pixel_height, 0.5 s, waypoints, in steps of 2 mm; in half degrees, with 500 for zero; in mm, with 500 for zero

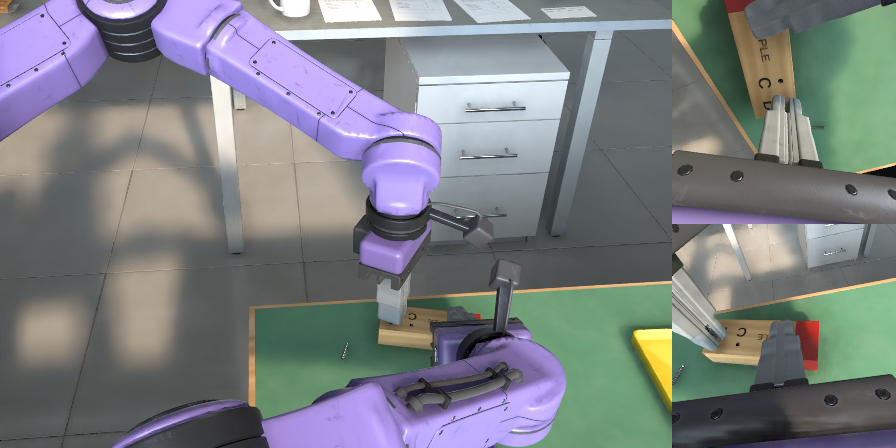R 145 581 612, -7 44 89, 100 -1 8, 0. L 70 575 626, 1 100 0, -45 0 -89, 3. Camera 1403, 0 59 81, 100 -1 0

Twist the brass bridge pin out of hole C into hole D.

R454329404498500500500 L393308414500500500515
